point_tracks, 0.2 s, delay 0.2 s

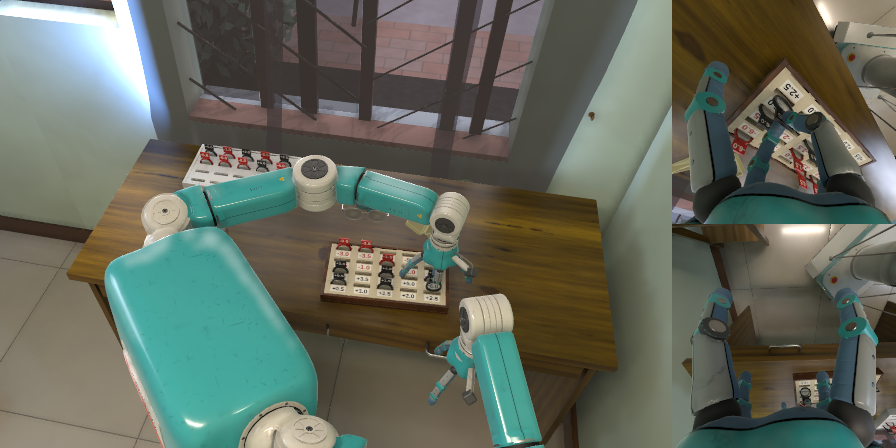R 236 290 1104, 0 67 75, -53 -63 56, 126, tips 0 -73 123, 72 0 123, 0 72 123, -72 0 123. L 230 121 1375, -1 66 75, -12 74 -66, 0, tips 0 6 123, 75 0 122, 0 -6 123, -76 0 122. Base. Camera 1197, 0 -67 -75
0: (474.0, 346.2, 1.015)
1: (489.0, 411.4, 1.063)
2: (437.7, 349.6, 1.145)
3: (0.000, -0.073, 0.123)
4: (0.072, 0.000, 0.123)
5: (0.000, 0.072, 0.123)
6: (-0.072, 0.000, 0.123)
10: (442.2, 242.4, 1.285)
11: (434.7, 279.1, 1.368)
12: (434.8, 272.2, 1.382)
13: (0.000, 0.006, 0.123)
14: (0.075, 0.000, 0.122)
15: (0.000, -0.006, 0.123)
16: (-0.076, 0.000, 0.122)
base: (0.000, 0.000, 0.000)

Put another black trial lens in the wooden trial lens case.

0: (473.9, 346.1, 1.015)
1: (488.9, 411.4, 1.063)
2: (437.7, 349.5, 1.145)
10: (441.4, 245.6, 1.293)
11: (434.0, 281.9, 1.376)
12: (434.1, 275.0, 1.389)
13: (0.000, 0.000, 0.119)
14: (0.076, 0.000, 0.121)
15: (0.000, 0.004, 0.117)
16: (-0.077, 0.000, 0.122)
